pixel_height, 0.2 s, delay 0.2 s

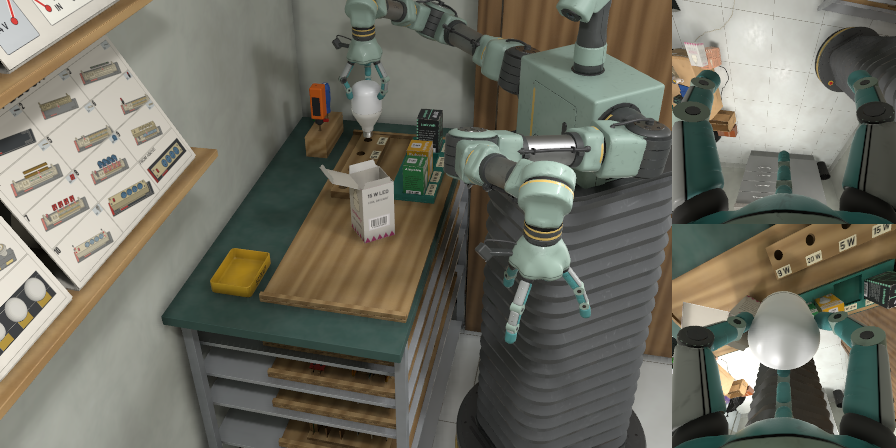R 24 888 1915, 0 100 0, 92 0 38, 75, tips 0 -46 146, 39 23 146, -39 22 146. L 280 883 1006, 0 100 0, -36 0 93, 142, tips 0 82 147, 71 -41 147, -71 -41 147. Base. Camera 1241, -4 57 82, 100 6 0

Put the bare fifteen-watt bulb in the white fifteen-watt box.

R367105370499501500485t500509498i488493498m511493498 L534308357 B500500500
